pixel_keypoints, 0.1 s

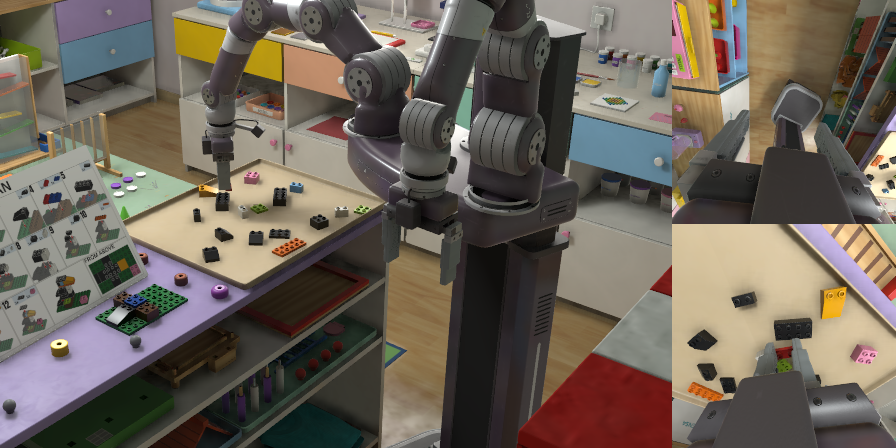R -267 -101 2264, 0 89 46, -16 -45 88, 24. L 126 59 1433, -1 89 45, -76 -30 57, 94. Base. Camera 1777, 1 -89 -45

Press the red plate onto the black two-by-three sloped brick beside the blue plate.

R376378479380453481378445477 L586450500552539500613576500 B500500500
